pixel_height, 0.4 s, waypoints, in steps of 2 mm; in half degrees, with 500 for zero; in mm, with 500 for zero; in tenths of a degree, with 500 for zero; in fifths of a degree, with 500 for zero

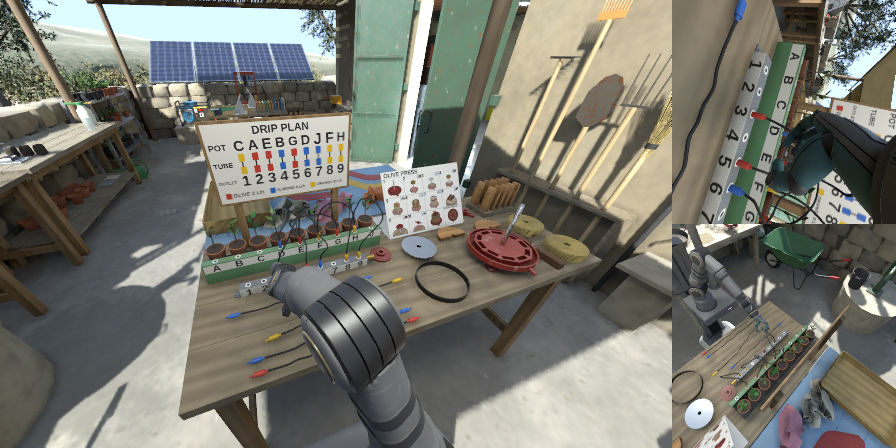R -139 542 532, 37 64 67, -86 -3 50, 11, tips 14 23 91, 15 56 92, 6 37 62. Base. Head -20 34. Camera 1513, 0 57 82, 100 0 0

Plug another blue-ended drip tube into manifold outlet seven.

R345269467466542538499t500500500i500500500m500499500 B500500500
